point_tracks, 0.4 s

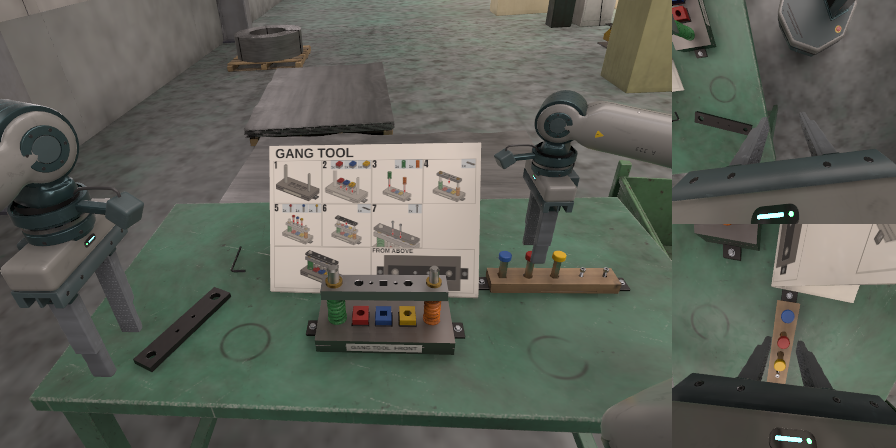R 378 45 863, 7 84 54, 9 -55 83, 47. L -264 144 544, 7 84 54, -8 54 -83, 57. Base. Camera 1485, -7 -84 -54
0: (544.7, 191.8, 0.797)
1: (538.2, 257.5, 0.835)
2: (528.4, 236.7, 0.890)
10: (78.3, 263.8, 0.479)
11: (98.8, 368.6, 0.512)
12: (130.3, 319.2, 0.576)
base: (0.000, 0.000, 0.000)

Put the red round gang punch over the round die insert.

0: (543.4, 197.7, 0.804)
1: (537.0, 262.5, 0.841)
2: (527.4, 241.6, 0.897)
10: (78.1, 263.8, 0.479)
11: (98.7, 368.7, 0.512)
12: (130.2, 319.3, 0.576)
